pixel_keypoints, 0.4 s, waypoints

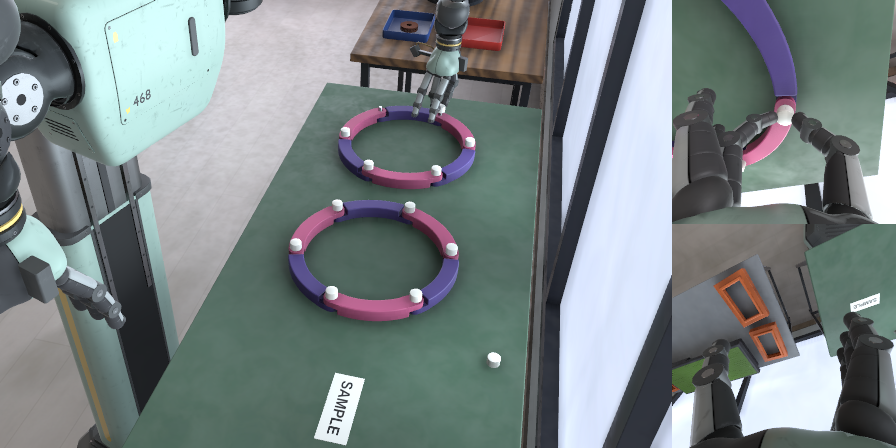R -268 117 643, -1 78 63, 52 -53 67, 126, tips 0 -75 145, 23 74 147, 0 74 147, -23 74 147. L 260 -299 1780, -3 81 59, 62 -45 64, 15, tips 0 18 144, 23 -81 144, 0 -15 146, -23 -80 144. Base. Camera 934, 1 -78 -62

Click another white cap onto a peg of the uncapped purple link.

R162543500137780500261620500 L609254502605320500601324505t500490496i500503501m500515495r500502501 B500500500
